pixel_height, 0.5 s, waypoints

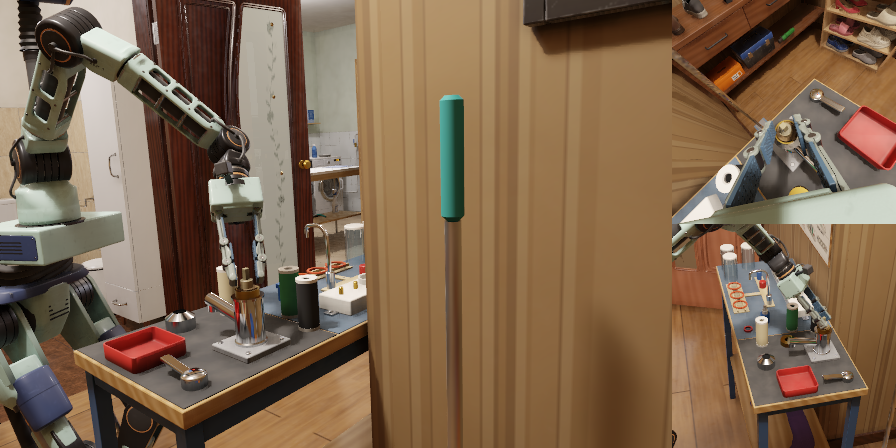R -168 226 868, 17 75 -64, -96 -1 -27, 33. Camera 365, -1 17 99, 100 5 0

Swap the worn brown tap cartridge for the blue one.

R245270139501500500477
